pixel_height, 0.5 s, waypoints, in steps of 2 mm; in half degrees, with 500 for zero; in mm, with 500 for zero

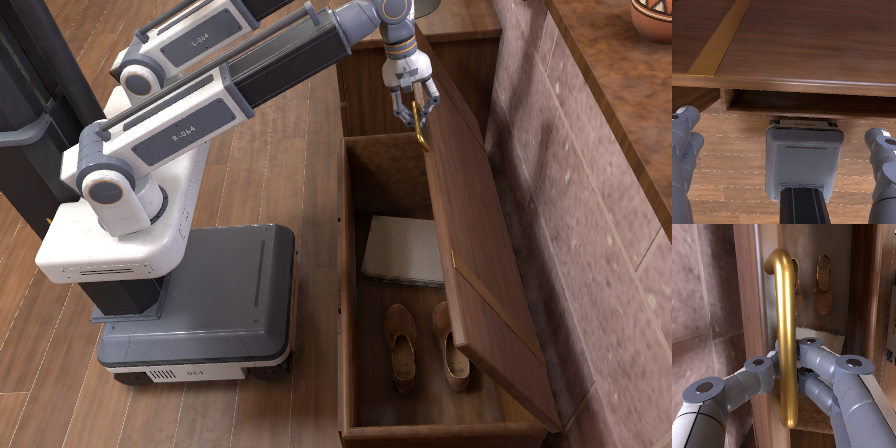R 100 693 862, 20 97 -16, -98 21 -1, 0, tips 0 -4 142, 12 2 145, -12 0 144. L 94 610 1075, 0 100 0, 0 0 -100, 126, tips 0 75 145, 12 -74 147, -12 -74 147. Camera 1528, -8 76 65, 99 10 0

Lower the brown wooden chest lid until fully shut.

R371146387492501526500t500515491i500484491m500487493 L406027459500500500500
